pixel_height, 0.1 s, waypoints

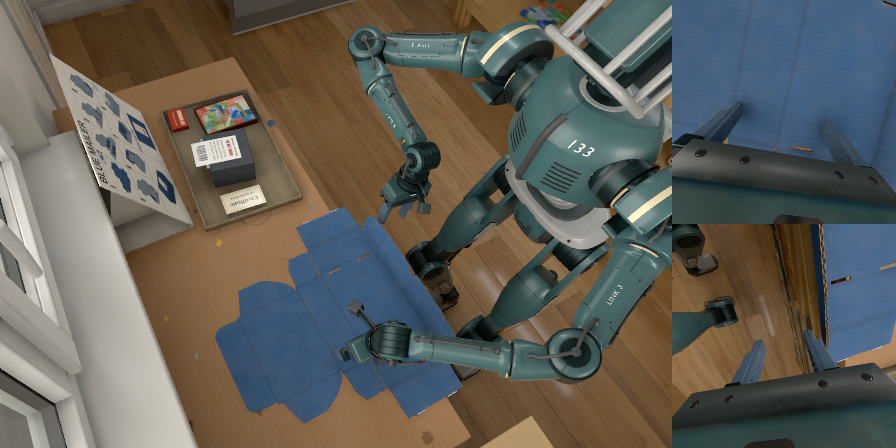R 213 1112 727, -17 98 -10, -86 -20 -46, 54. L 131 1138 408, -18 93 33, 88 0 48, 109. Base. Camera 1156, 5 85 53, 100 -6 0

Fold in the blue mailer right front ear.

R390218027495500509500 L362341008499500499501 B500500500
